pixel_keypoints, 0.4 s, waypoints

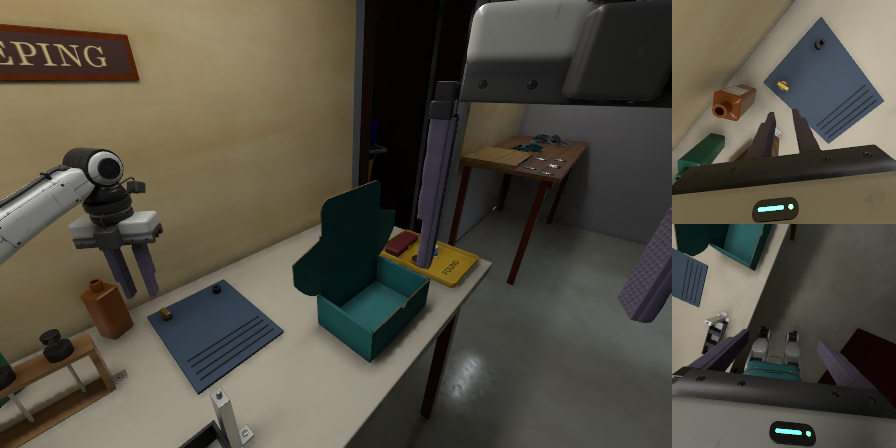R 141 36 218, 0 89 45, 90 20 -38, 128. L -403 136 592, 0 89 45, 99 -8 15, 32. Base. Camera 523, 0 -89 -45

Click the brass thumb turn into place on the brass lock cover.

R743313503585535501809610502 L308539606336598616312614578 B500500500
